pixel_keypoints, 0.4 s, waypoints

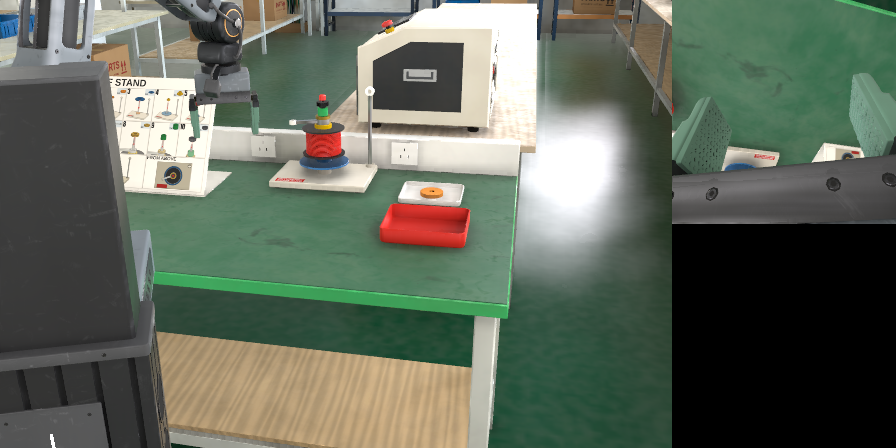R -202 -177 1375, 2 92 38, -99 8 -15, 94. Base. Camera 651, -2 -92 -38

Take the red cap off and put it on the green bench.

R384257501 B583493404
